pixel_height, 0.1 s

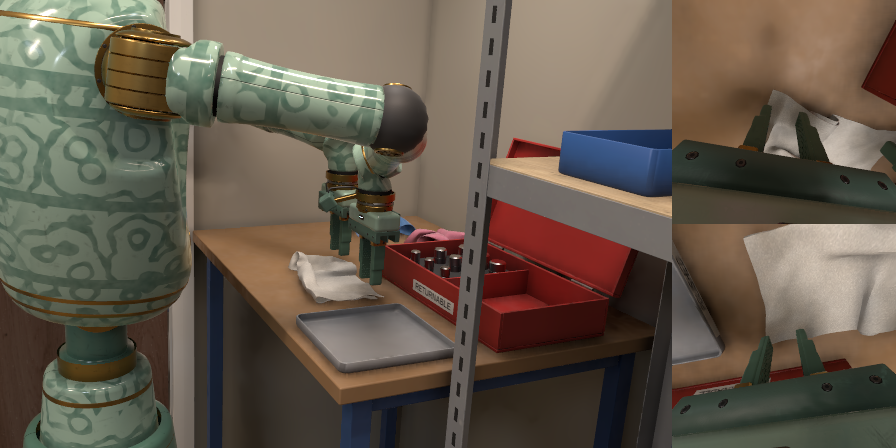R 80 410 1239, 0 100 -1, -40 1 92, 31. L 26 408 1405, 0 100 0, 40 0 -92, 32. Base. Camera 449, 1 25 97, 100 -5 0

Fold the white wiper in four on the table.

R369282023501500500500 L338254022500500500500 B500500500
